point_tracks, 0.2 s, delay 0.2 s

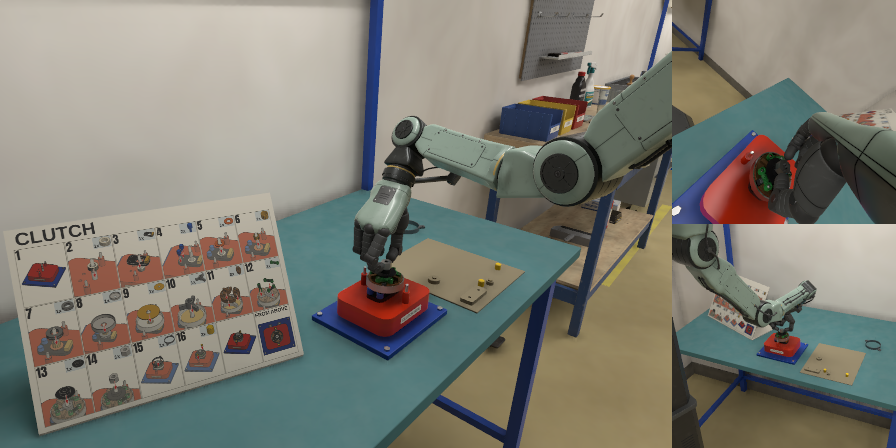R 92 84 1007, -3 92 40, -57 31 -76, 13, tips 22 34 128, 23 79 130, 8 52 89, -13 48 80. Base. Camera 587, 3 -92 -39
0: (386.9, 209.1, 0.959)
1: (386.4, 262.9, 1.020)
2: (378.1, 269.1, 0.995)
3: (0.022, 0.034, 0.128)
4: (0.023, 0.079, 0.130)
5: (0.008, 0.052, 0.089)
6: (-0.013, 0.048, 0.080)
base: (0.000, 0.000, 0.000)

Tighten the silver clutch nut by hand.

0: (386.9, 209.1, 0.957)
1: (383.0, 262.4, 1.019)
2: (382.6, 270.3, 0.989)
3: (0.021, 0.033, 0.128)
5: (0.008, 0.053, 0.089)
6: (-0.013, 0.048, 0.079)
